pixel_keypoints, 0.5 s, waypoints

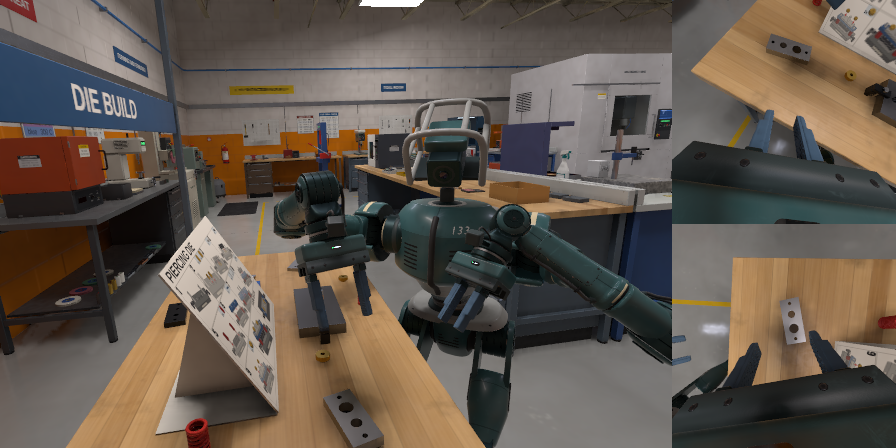R 15 145 594, 22 97 -13, -90 15 -41, 68. L 211 172 665, -54 83 -12, -46 -18 87, 29. Base. Camera 445, -4 -97 -23

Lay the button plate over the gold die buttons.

R498619456537722462487748463 L648557500606633500625649500 B500500500
